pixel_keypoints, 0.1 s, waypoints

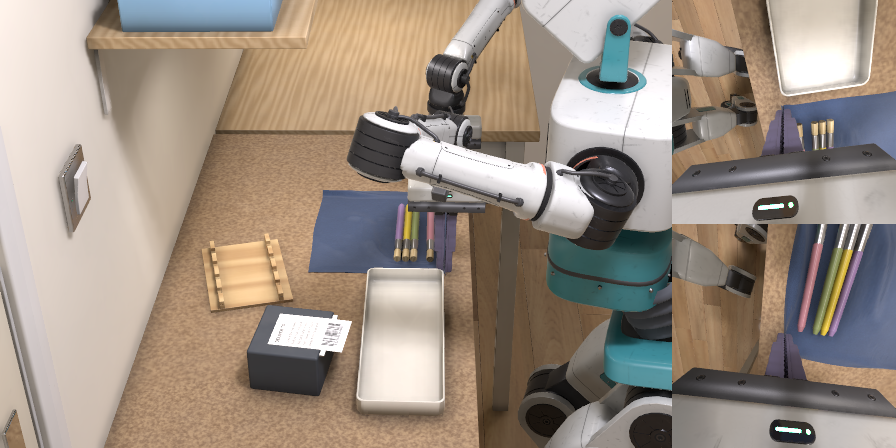R 207 -51 2140, 3 84 54, -100 -1 8, 2. L 189 68 1956, 2 84 54, -100 -2 8, 3. Base. Camera 1133, -4 -84 -54

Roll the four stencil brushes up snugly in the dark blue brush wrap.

R608375500611458500603458499 L608469499599556500615556499 B500500500
